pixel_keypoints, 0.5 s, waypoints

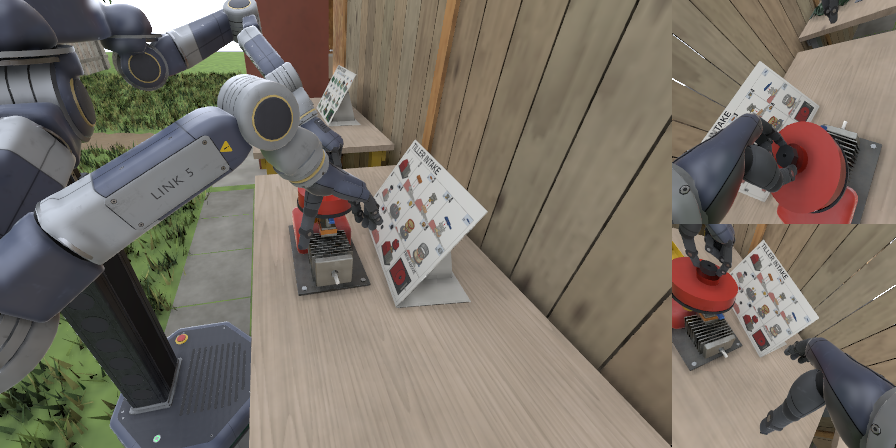R -2 9 497, -2 82 57, 80 -33 50, 96, tips 15 -12 123, 21 106 124, 4 107 126, -13 107 122, -28 105 102. L -28 -126 772, -2 82 57, -92 -24 32, 15, tips 15 -27 124, 15 -70 125, 6 -44 64, -9 -40 58, -21 -40 52. Base. Camera 606, 1 -83 -56

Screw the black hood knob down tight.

R499405500t501500500i500500501m500501499r500500500l500500500 L488355500485423498491426499t499488497i502516496m500499498r499499499l500498498 B500500500
